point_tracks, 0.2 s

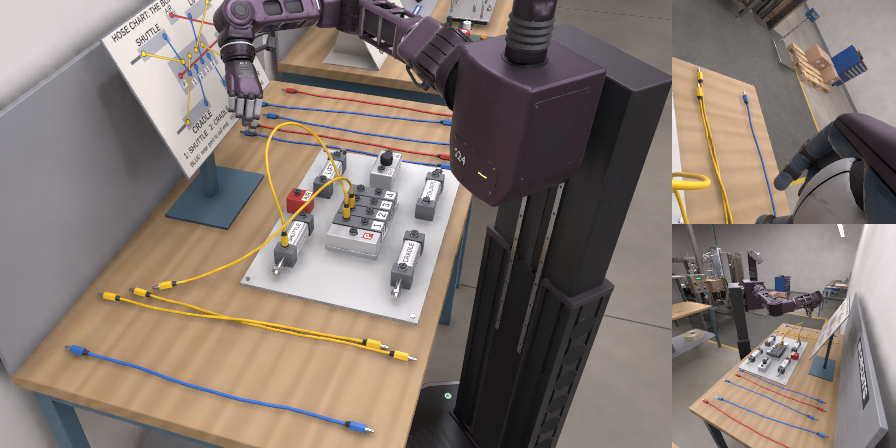R -167 -190 1267, -13 87 48, 39 49 -78, 11, tips 12 23 105, 13 56 105, 5 36 62, -8 34 55, -18 33 50. Base. Camera 1839, -1 -77 -64
0: (251.8, 61.3, 1.210)
1: (244.9, 120.3, 1.279)
2: (249.7, 126.4, 1.255)
3: (0.012, 0.023, 0.105)
4: (0.013, 0.056, 0.105)
5: (0.005, 0.036, 0.062)
6: (-0.008, 0.034, 0.055)
7: (-0.018, 0.033, 0.050)
base: (0.000, 0.000, 0.000)

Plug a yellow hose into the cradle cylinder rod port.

0: (254.9, 62.4, 1.208)
1: (245.5, 121.2, 1.277)
2: (248.9, 127.8, 1.249)
3: (0.013, 0.021, 0.105)
4: (0.013, 0.058, 0.105)
6: (-0.008, 0.034, 0.054)
base: (0.000, 0.000, -0.001)
